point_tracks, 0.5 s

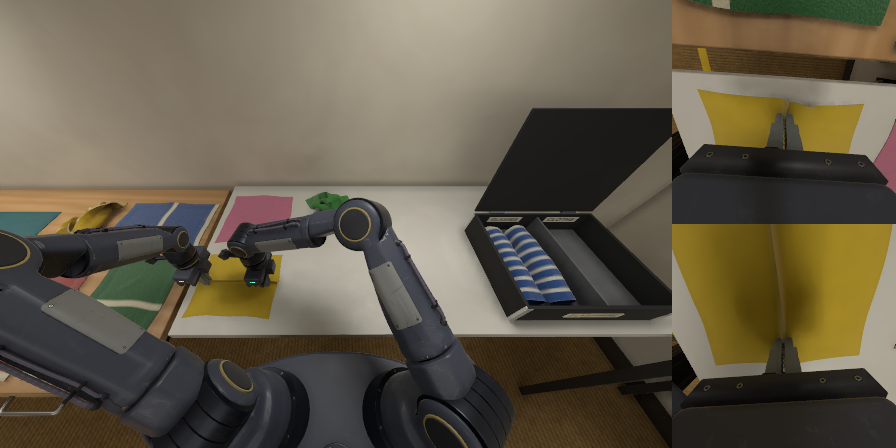R -227 188 729, 0 66 75, 2 -75 66, 2. L -423 185 732, -1 65 76, 2 -76 65, 2. Base. Head 0 49. Camera 687, 0 -66 -75
0: (255.7, 261.0, 0.640)
1: (264.5, 283.9, 0.722)
2: (266.1, 277.6, 0.737)
10: (187.7, 260.1, 0.641)
11: (207.0, 276.4, 0.739)
12: (204.3, 282.6, 0.725)
base: (0.000, 0.000, 0.000)
head: (0.001, 0.851)

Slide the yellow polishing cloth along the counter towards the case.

0: (254.0, 257.7, 0.627)
1: (263.5, 280.8, 0.711)
2: (264.9, 275.0, 0.724)
10: (184.6, 257.5, 0.629)
11: (204.6, 274.8, 0.726)
12: (202.1, 280.5, 0.713)
head: (-0.002, 0.850)
